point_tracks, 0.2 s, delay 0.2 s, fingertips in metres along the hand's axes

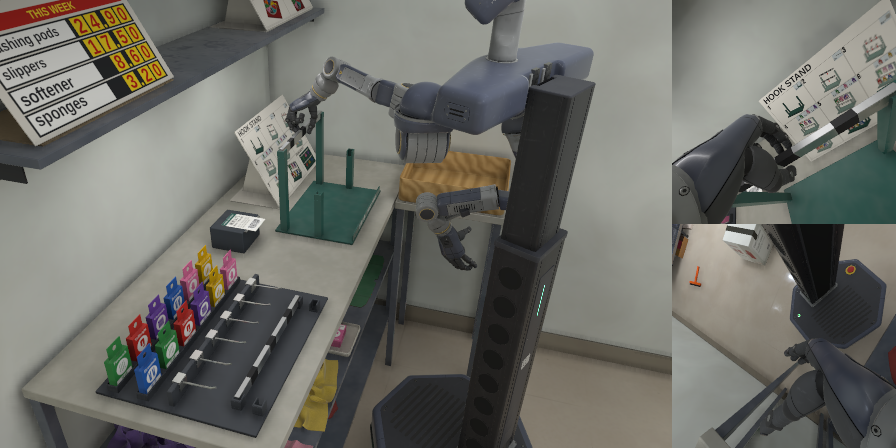R 428 75 1777, 67 8 73, 7 98 -17, 96, tips 15 -12 123, 21 106 124, 4 106 125, -13 107 122, -28 104 102. L -106 -306 1803, -3 85 52, 96 17 -23, 25, tips 14 -27 124, 24 -67 125, 6 -67 125, -10 -41 63, -22 -40 56. Base. Camera 944, 1 -86 -51
0: (449.7, 244.8, 1.689)
1: (467.5, 228.6, 1.787)
2: (471.5, 264.7, 1.768)
3 thumb: (0.015, -0.012, 0.123)
4 index: (0.021, 0.106, 0.124)
5 middle: (0.004, 0.106, 0.125)
6 ring: (-0.013, 0.107, 0.122)
7 little: (-0.028, 0.104, 0.102)
10: (302.0, 92.0, 1.741)
11: (308.7, 129.1, 1.798)
12: (295.7, 127.4, 1.808)
13 thumb: (0.014, -0.027, 0.124)
14 index: (0.024, -0.067, 0.125)
15 middle: (0.006, -0.067, 0.125)
16 ring: (-0.010, -0.041, 0.063)
17 little: (-0.022, -0.040, 0.056)
base: (0.000, 0.000, 0.000)

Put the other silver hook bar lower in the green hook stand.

10: (299.9, 84.3, 1.713)
11: (306.8, 122.3, 1.771)
12: (293.6, 120.5, 1.781)
13 thumb: (0.015, -0.028, 0.124)
16 ring: (-0.010, -0.041, 0.066)
17 little: (-0.022, -0.040, 0.059)
